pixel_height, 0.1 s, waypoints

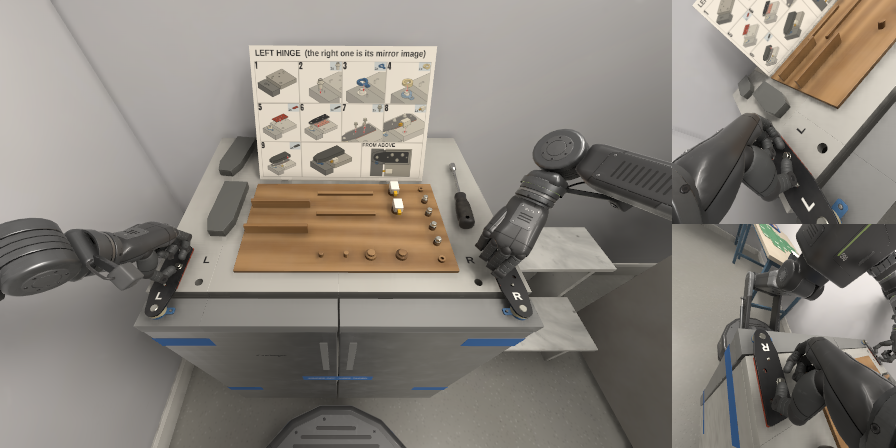R 316 457 281, -4 100 -5, -64 -6 -76, 7, tips 18 31 106, 18 63 108, 6 43 74, -10 40 66, -21 39 60. L -310 458 286, 1 100 6, -31 6 -95, 7, tips 18 -31 107, 18 -63 108, 6 -43 74, -10 -40 66, -22 -39 59. Base. Head 0 43. Camera 466, 0 76 65, 100 0 0

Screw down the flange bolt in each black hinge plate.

R496266008500502500501i501500500m500500499r500500499l500500499 L177264008500500500501t500500500i500501500m500500499r500500500l501500499 B500500500
